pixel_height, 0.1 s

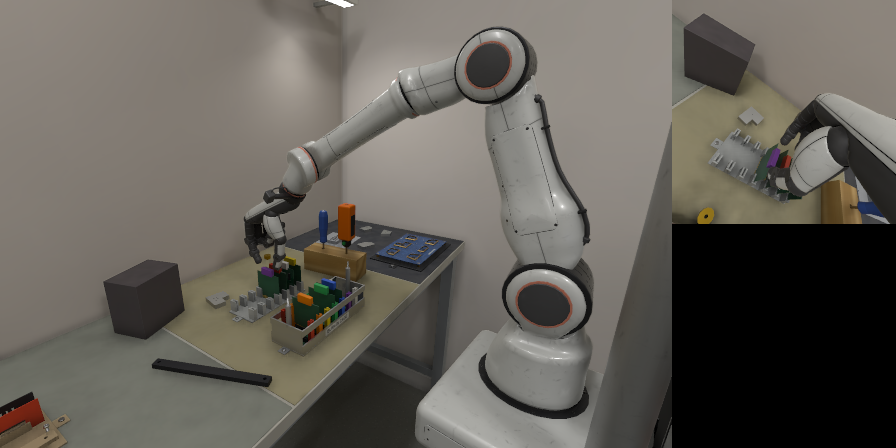R -183 371 861, 0 100 0, -82 0 58, 27, tips 21 33 177, 21 100 178, 9 62 105, -14 57 94, -30 55 85. Base. Camera 494, 0 30 95, 100 1 0

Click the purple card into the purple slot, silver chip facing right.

R266263112500500500494t500505500i500495500m500500500r500500500l500500499 B500500500
